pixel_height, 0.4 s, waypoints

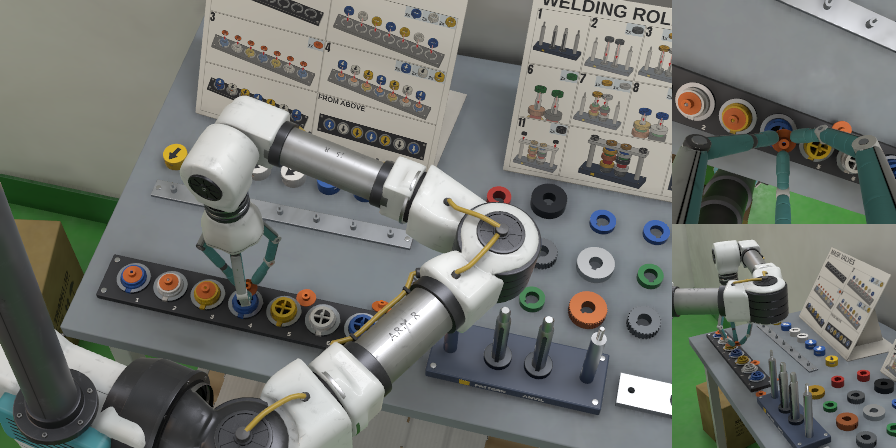R -191 1403 838, 1 100 0, 91 -1 -42, 17, tips 0 -14 197, 13 7 198, -14 7 198. Base. Camera 1468, -4 83 56, 100 4 0

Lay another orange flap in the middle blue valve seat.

R241288056499500502485t500506498i489494496m511495496 B500500500
